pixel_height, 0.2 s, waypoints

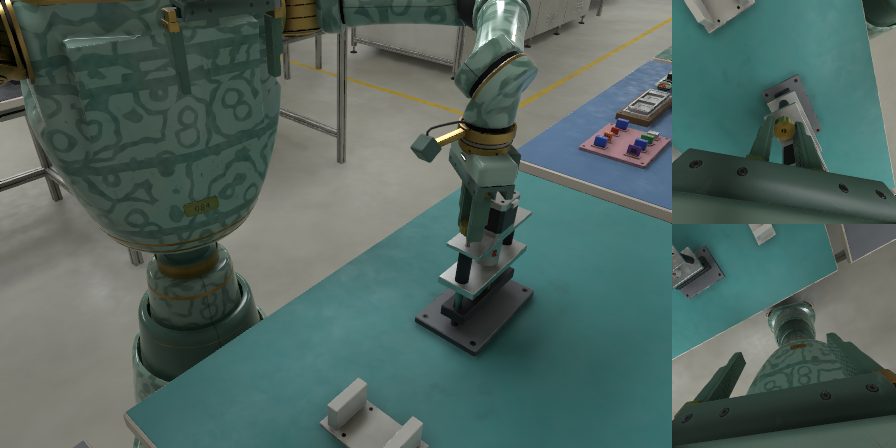R -131 217 665, 0 100 0, -84 0 -54, 110. L 185 411 617, 0 100 1, -13 -1 99, 25. Base. Camera 608, 0 55 83, 100 0 0

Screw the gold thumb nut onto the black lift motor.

R230073391 L469229190500500500490 B500500500
